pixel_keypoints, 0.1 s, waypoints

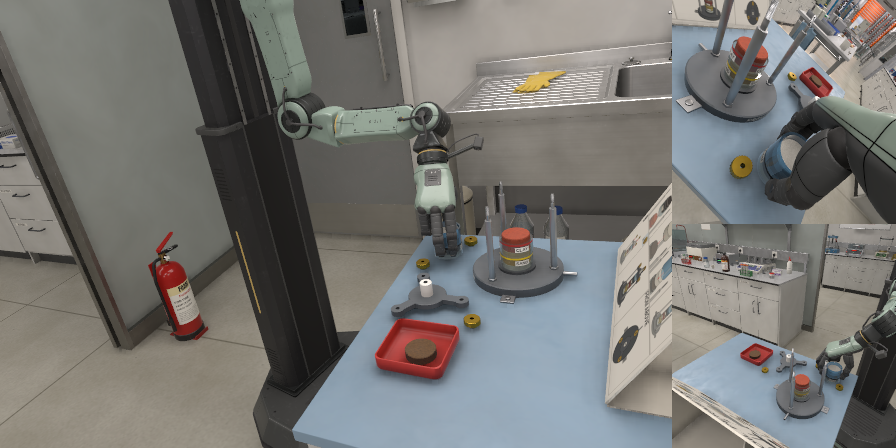R 238 36 1132, 19 89 41, -23 44 -87, 50, tips 19 22 148, 31 91 150, 7 92 150, -13 49 73. Base. Camera 562, -19 -90 -40

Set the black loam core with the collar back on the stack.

R604441497610510492609528503t501508499i499495500m501494499r500501498 B500500500
